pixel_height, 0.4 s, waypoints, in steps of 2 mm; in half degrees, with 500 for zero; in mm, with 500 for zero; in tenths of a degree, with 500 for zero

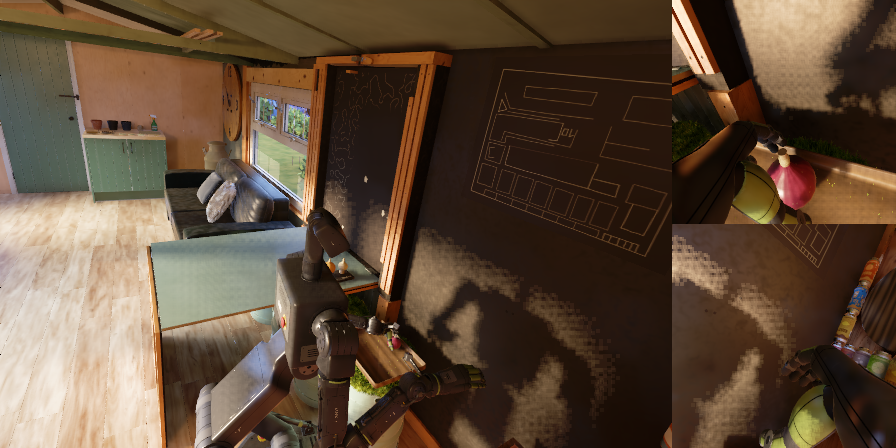R 519 832 839, 70 63 32, 66 -75 3, 70, tips 15 4 124, 21 89 125, 4 90 125, -12 90 122, -28 92 108. L 418 1128 1367, 49 87 1, -30 17 -94, 85, tips 15 4 124, 24 -97 125, 6 -97 126, -10 -40 66, -22 -39 59. Base. Camera 1761, 4 37 93, 99 -11 0

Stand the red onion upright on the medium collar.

R465381465500500500499t500499500i500500500m500499501r500500500l500500500 L393341313500500500499t500500500i500500500m500500500r500500500l500500500
